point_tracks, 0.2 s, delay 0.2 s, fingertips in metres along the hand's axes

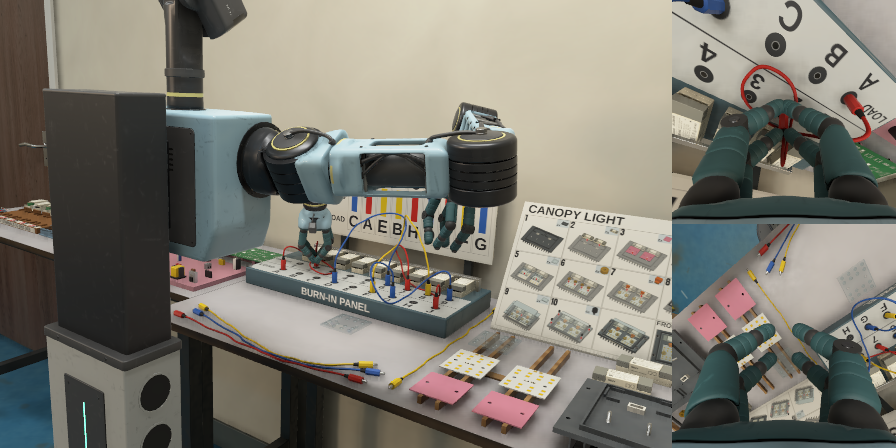R 197 31 1136, -24 96 14, -33 -22 92, 17, tips 19 -16 131, 19 16 131, -19 17 131, -19 -16 131. L -52 79 1571, 0 91 41, -100 -3 5, 0, tips 19 4 131, 19 -6 132, -19 -8 131, -19 7 131. Base. Camera 504, 3 -98 -22
0: (458.4, 177.0, 1.118)
1: (446.1, 242.4, 1.119)
2: (436.4, 237.6, 1.152)
3 thumb: (0.019, -0.016, 0.131)
4 index: (0.019, 0.016, 0.131)
5 middle: (-0.019, 0.017, 0.131)
6 ring: (-0.019, -0.016, 0.131)
10: (314.2, 210.9, 1.522)
11: (310.8, 253.9, 1.572)
12: (318.6, 254.1, 1.571)
13 thumb: (0.019, 0.004, 0.131)
14 index: (0.019, -0.006, 0.132)
15 middle: (-0.019, -0.008, 0.131)
16 ring: (-0.019, 0.007, 0.131)
base: (0.000, 0.000, 0.000)

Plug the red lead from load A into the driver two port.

0: (458.6, 177.1, 1.119)
1: (446.2, 242.4, 1.119)
2: (436.6, 237.6, 1.153)
6 ring: (-0.019, -0.016, 0.132)
10: (314.2, 214.9, 1.525)
11: (310.7, 257.9, 1.574)
12: (318.4, 258.1, 1.573)
13 thumb: (0.019, -0.020, 0.115)
14 index: (0.019, 0.031, 0.105)
15 middle: (-0.019, 0.027, 0.106)
16 ring: (-0.019, -0.028, 0.106)
